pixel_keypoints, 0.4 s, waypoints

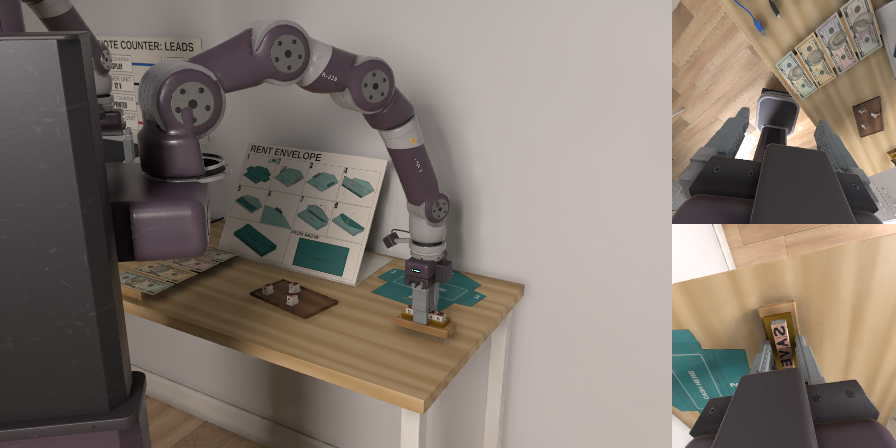R 176 174 1276, 2 95 33, -54 28 -79, 33. L -485 -115 1359, 1 95 32, 99 -6 15, 94. Base. Camera 614, -1 -95 -32

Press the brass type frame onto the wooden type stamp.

R589548501594623505580643496 L262331500 B500500500
